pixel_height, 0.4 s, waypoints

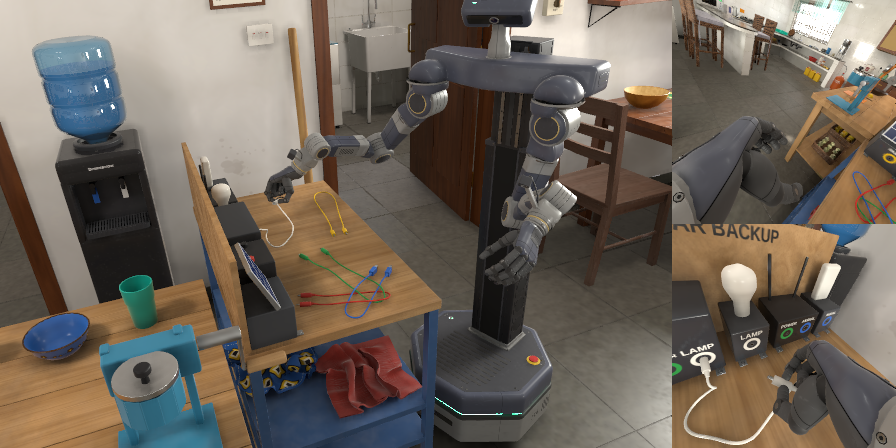R -237 736 1571, -19 91 -37, -88 0 47, 0, tips 18 35 106, 19 56 108, 6 45 63, -10 41 57, -22 41 51. L 318 666 1039, -82 58 3, 4 0 100, 60, tips 15 -9 125, 21 -84 126, 4 -85 125, -12 -85 122, -28 -87 109. Base. Camera 815, -3 46 89, 100 6 0

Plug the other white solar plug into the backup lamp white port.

R270208069501550500499t502512493i503488492m500500499r500502499l500500500 L487263149500500500500t500500500i500499500m500500500r500500500l500500501 B500500500
